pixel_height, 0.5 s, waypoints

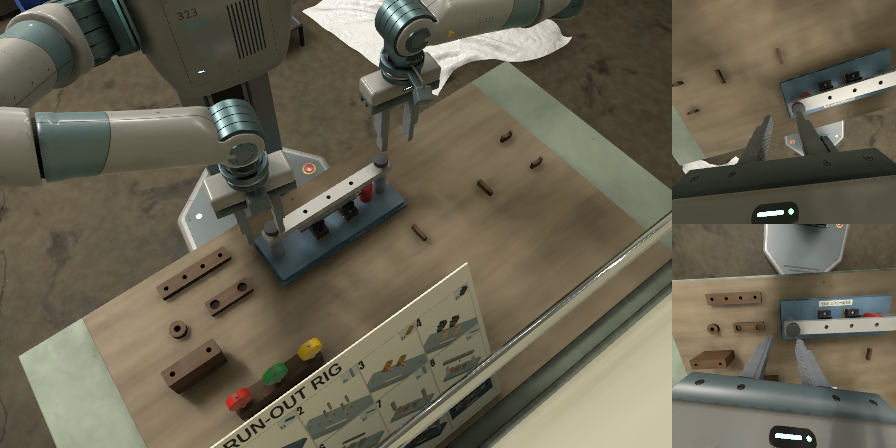R -152 808 456, 0 100 0, 91 0 42, 43. L 82 801 646, 0 100 0, -89 0 -45, 43. Base. Camera 977, -3 87 50, 100 4 0

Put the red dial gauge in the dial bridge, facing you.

R255261168500453500507 L444103185501500500500 B500500500
